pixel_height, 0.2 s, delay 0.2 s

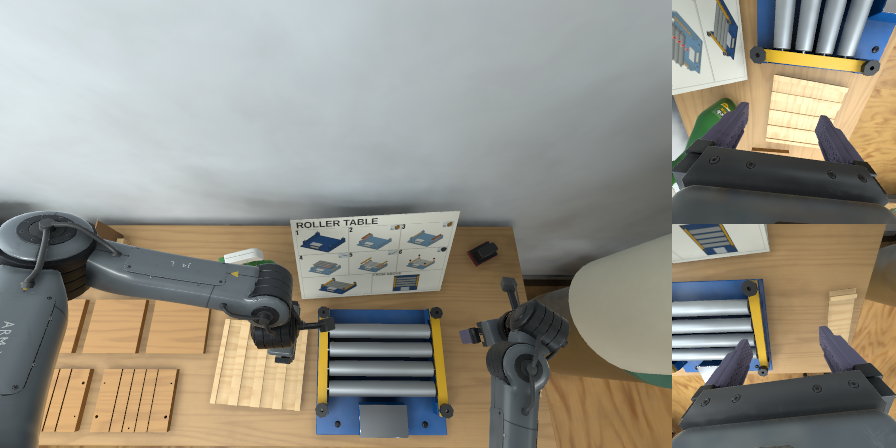R 346 795 41, 0 100 0, 99 0 15, 94. L -104 796 42, 0 100 1, -9 1 -100, 94. Base. Head 0 69. Camera 1011, 0 93 36, 100 0 0

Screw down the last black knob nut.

done
